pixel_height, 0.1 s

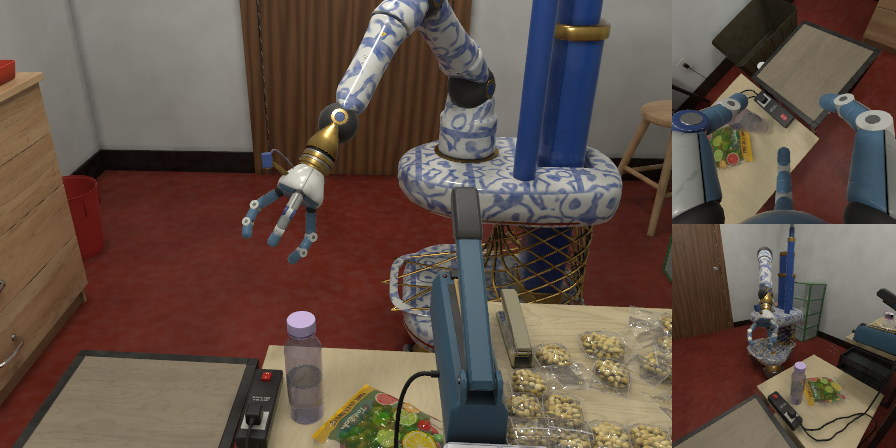R -126 553 977, -48 66 -57, -18 57 80, 90, tips 0 -53 147, 46 26 147, -46 26 147. Camera 813, -1 47 88, 100 2 0

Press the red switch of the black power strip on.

R259271220498489488501t500500500i500500500m500500500
